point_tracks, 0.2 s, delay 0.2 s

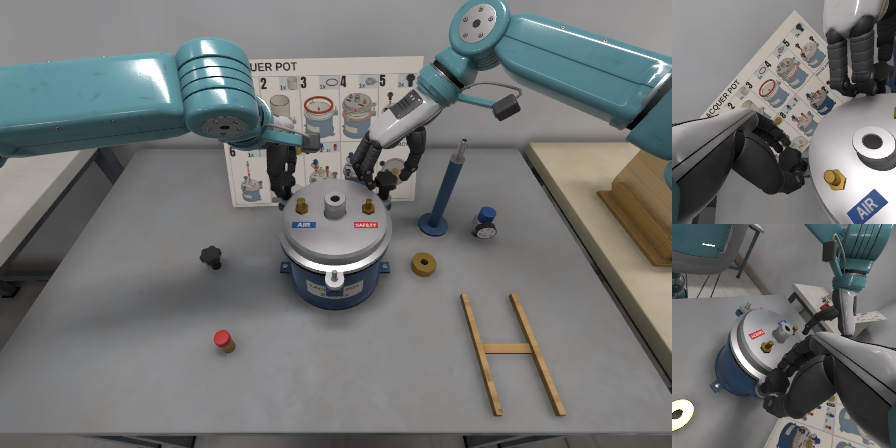R 84 -77 501, 0 64 77, -97 19 -16, 43, tips 15 17 124, 22 76 125, 4 75 125. L -85 -76 501, 0 65 76, -9 76 -64, 44, tips 15 -17 124, 21 -76 126, 4 -76 126. Base. Head 0 50. Camera 1279, 0 -64 -77
0: (398.1, 108.0, 0.409)
1: (404.5, 172.9, 0.506)
2: (368.2, 179.4, 0.496)
3: (0.015, 0.017, 0.124)
4: (0.022, 0.076, 0.125)
5: (0.004, 0.075, 0.125)
10: (271.1, 108.4, 0.410)
11: (279.0, 190.0, 0.481)
12: (286.6, 164.2, 0.522)
13: (0.015, -0.017, 0.124)
14: (0.021, -0.076, 0.126)
15: (0.004, -0.076, 0.126)
base: (0.000, 0.000, 0.000)
head: (-0.002, 0.874)

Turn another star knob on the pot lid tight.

0: (397.9, 108.4, 0.409)
1: (394.9, 165.7, 0.518)
2: (377.6, 187.6, 0.484)
3: (0.015, 0.018, 0.124)
5: (0.004, 0.076, 0.125)
10: (271.3, 108.1, 0.410)
11: (293.5, 186.6, 0.486)
12: (273.3, 166.2, 0.518)
13: (0.015, -0.018, 0.124)
